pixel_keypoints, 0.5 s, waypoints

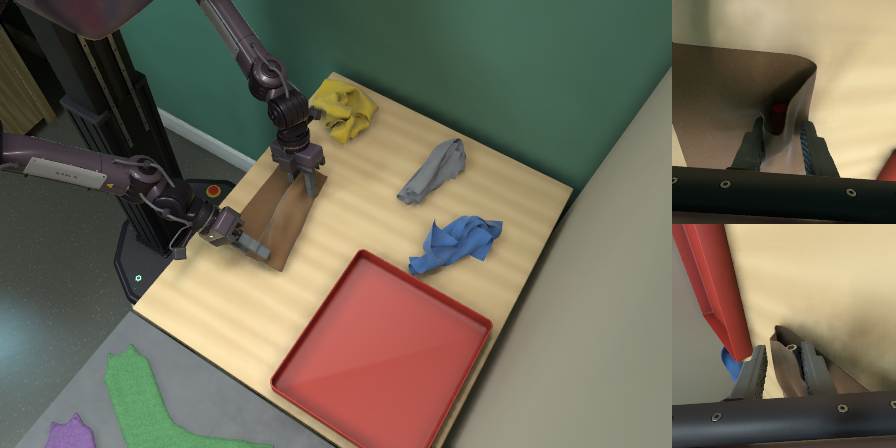R -159 61 1246, 77 53 36, -49 13 86, 32. L -71 -80 1340, 12 72 69, 82 32 -48, 32. Base. Camera 1957, 2 -48 -88

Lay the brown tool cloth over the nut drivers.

R369500485423546484411549492 L459382501478451500457440502 B500500500
